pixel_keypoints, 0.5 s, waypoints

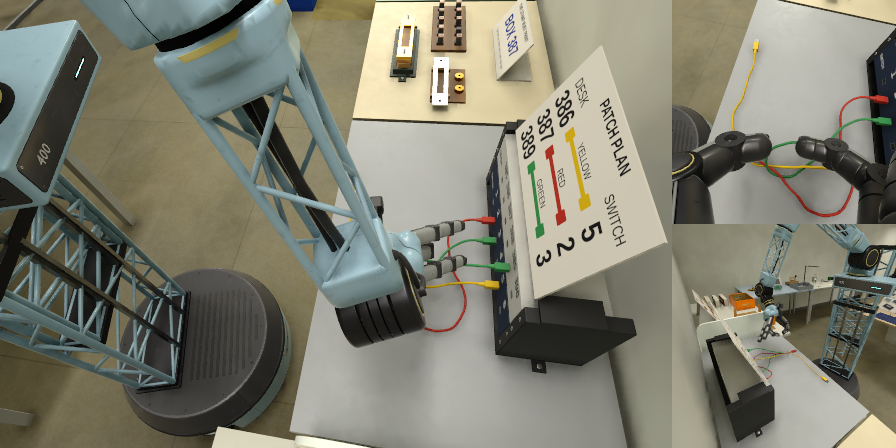R 90 38 696, 16 -17 97, 98 -5 -17, 22, tips 0 -24 157, 30 122 160, 0 21 160, -30 123 158. Camera 1625, -9 -54 -83

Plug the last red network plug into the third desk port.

R547559551516553534535534552t500500500i500504496m500500500r500501499
